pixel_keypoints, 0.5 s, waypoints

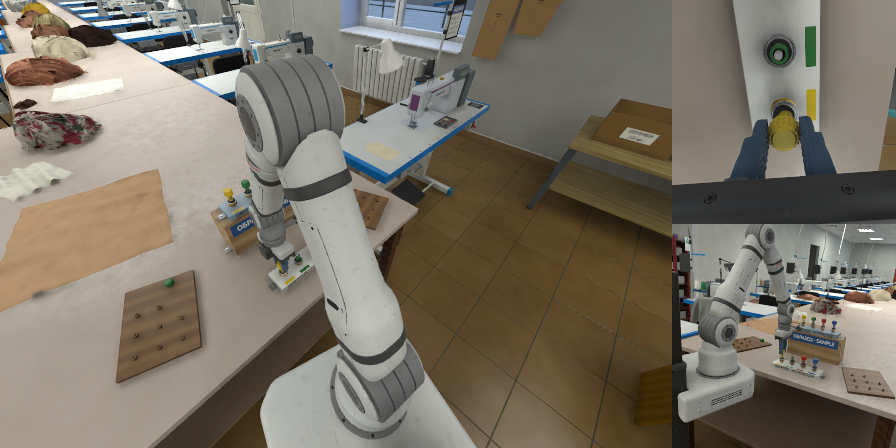R -170 124 775, 0 68 73, 72 51 -47, 26. Base. Camera 730, 0 -69 -73

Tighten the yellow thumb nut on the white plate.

R438521501447552501442564499 B500500500
